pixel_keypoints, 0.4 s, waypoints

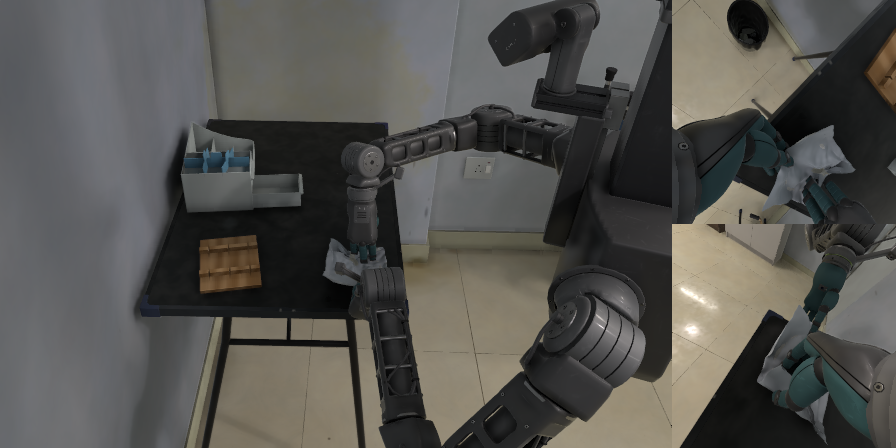R 76 62 1424, 7 60 79, -9 80 -60, 17, tips 16 30 124, 24 62 126, 6 62 125, -10 40 66. L 57 128 1325, 7 -39 92, 24 -89 -39, 0, tips 18 -46 125, 22 -57 128, 5 -39 121, -13 -47 122. Base. Camera 1737, 2 -79 -61

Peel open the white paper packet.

R530493498532535495531546501t499507500i500490499m500491500r500500500 L524630500t504455470i495536482m501505497r500500500 B500500500
